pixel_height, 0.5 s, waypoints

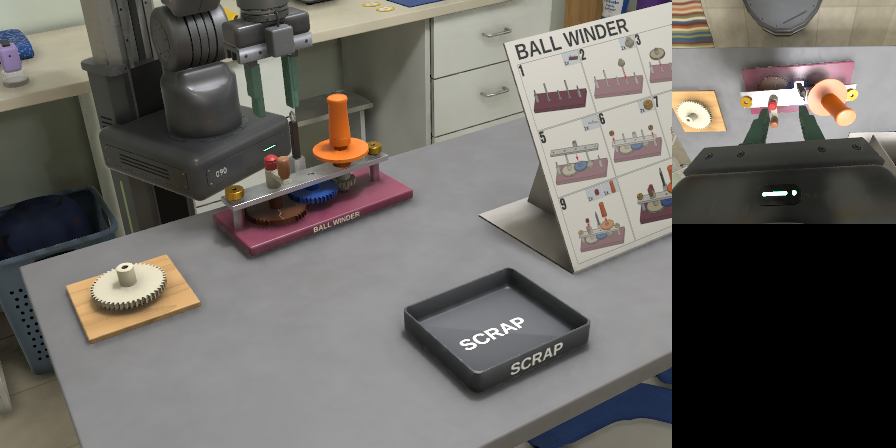R -110 362 1015, 0 100 1, 84 -1 55, 42. Camera 543, -3 48 87, 100 7 0

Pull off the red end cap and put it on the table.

R268141134499502500500
